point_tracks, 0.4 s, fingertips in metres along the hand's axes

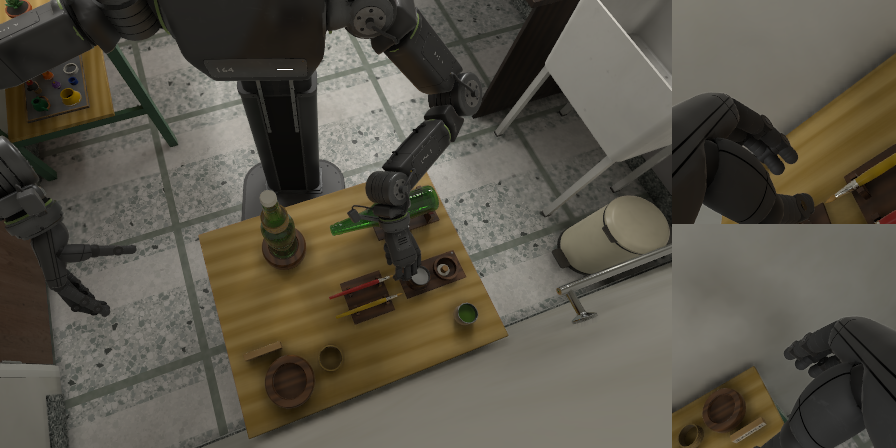R -327 83 578, 74 32 60, -40 92 0, 81, tips 13 -10 103, 18 89 104, 3 90 105, -11 90 102, -24 88 86. L 131 101 885, 0 53 85, -39 -78 49, 25, tips 13 -21 104, 18 -58 106, 3 -58 105, -10 -58 102, -23 -60 92. Base. Camera 998, 2 -36 -93
0: (15.6, 257.0, 0.507)
1: (128.2, 247.7, 0.578)
2: (101.0, 309.9, 0.578)
3 thumb: (0.013, -0.010, 0.103)
4 index: (0.018, 0.089, 0.104)
5 middle: (0.003, 0.090, 0.105)
6 ring: (-0.011, 0.090, 0.102)
7 little: (-0.024, 0.088, 0.086)
10: (400.1, 241.3, 0.783)
11: (388.4, 259.2, 0.896)
12: (397.4, 275.6, 0.874)
13 thumb: (0.013, -0.021, 0.104)
14 index: (0.018, -0.058, 0.106)
15 middle: (0.003, -0.058, 0.105)
16 ring: (-0.010, -0.058, 0.102)
17 little: (-0.023, -0.060, 0.092)
base: (0.000, 0.000, 0.000)

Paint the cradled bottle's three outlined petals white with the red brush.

0: (15.2, 256.9, 0.507)
1: (127.8, 247.7, 0.578)
2: (100.7, 309.8, 0.578)
10: (366.9, 246.3, 0.814)
11: (362.3, 265.6, 0.924)
12: (369.5, 281.4, 0.899)
13 thumb: (0.013, -0.021, 0.105)
14 index: (0.018, -0.058, 0.105)
